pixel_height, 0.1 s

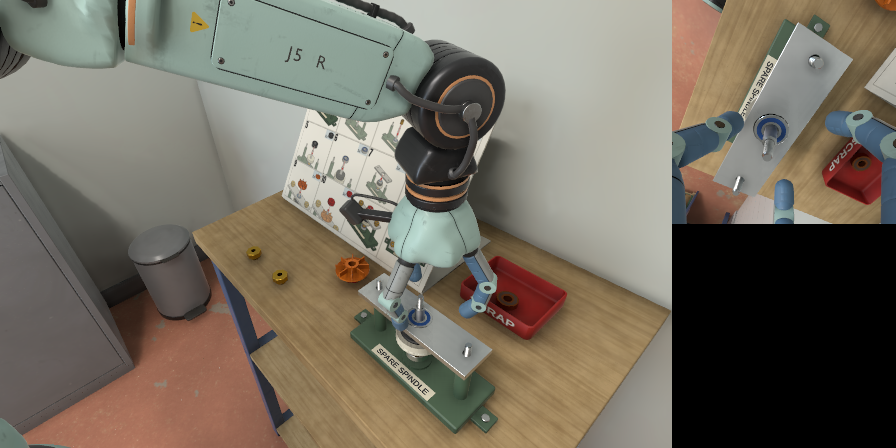R 80 367 331, 0 100 0, 77 0 63, 75, tips 0 -45 147, 40 23 146, -39 23 146. Base. Camera 486, -5 59 80, 100 9 0

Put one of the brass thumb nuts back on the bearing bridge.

R423277152500496501499t500500500i499499500m500500500 B500500500
